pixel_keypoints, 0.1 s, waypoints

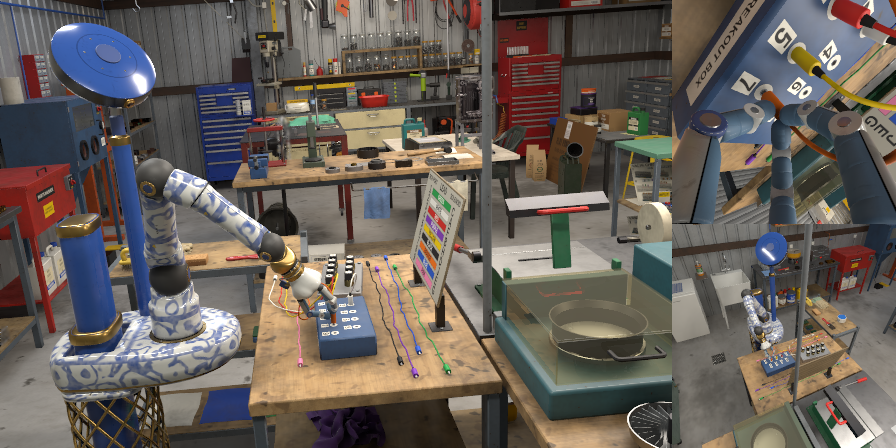R -12 230 1680, 61 68 40, 72 -69 8, 5, tips 0 -18 147, 8 0 142, -7 1 142. Base. Camera 1685, -7 -96 -27

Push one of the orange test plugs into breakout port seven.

R465589501489638501498625501t500501499i484498491m515496491 B500500500
